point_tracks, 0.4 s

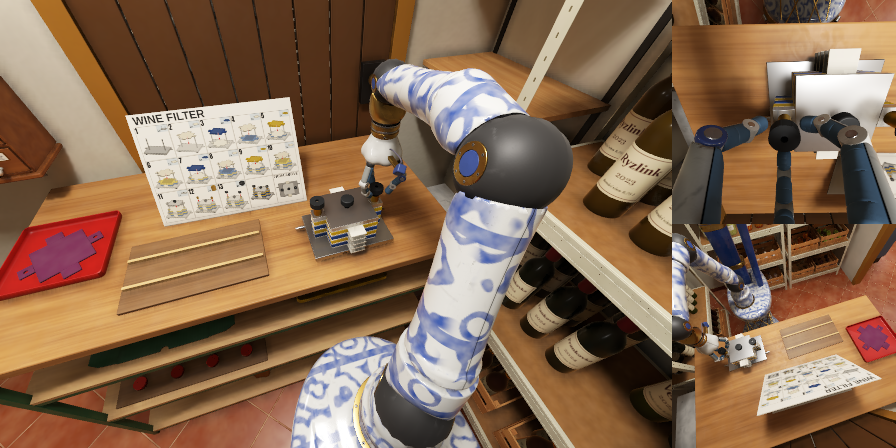R 103 -94 690, 0 68 74, -97 -17 16, 43, tips 0 -29 147, 25 14 147, -25 15 147. Base. Camera 593, 0 -67 -74
0: (381.6, 144.0, 0.601)
1: (388.0, 188.0, 0.685)
2: (363.4, 184.3, 0.695)
3: (0.000, -0.029, 0.147)
4: (0.025, 0.014, 0.147)
5: (-0.025, 0.015, 0.147)
base: (0.000, 0.000, 0.000)

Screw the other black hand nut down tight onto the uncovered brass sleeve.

0: (381.2, 144.2, 0.602)
1: (383.5, 181.3, 0.704)
2: (367.3, 191.4, 0.677)
3: (0.000, -0.026, 0.147)
4: (0.023, 0.013, 0.147)
5: (-0.023, 0.014, 0.147)
